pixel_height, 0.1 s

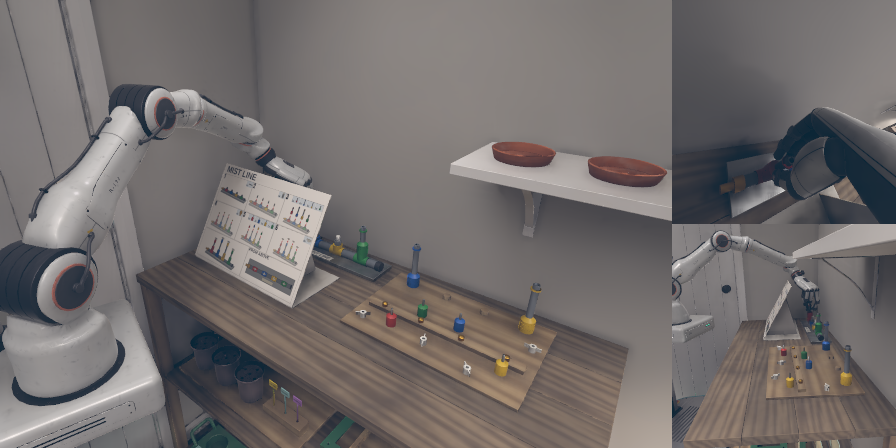R -127 529 1258, 0 100 0, 99 0 16, 13, tips 20 48 176, 33 83 177, 9 82 177, -15 61 79, -31 60 72. Base. Camera 639, 1 41 91, 100 -2 0

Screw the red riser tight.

R293210110501458500511t500495500i500504501m500508500r500497509l501497508 B500500500
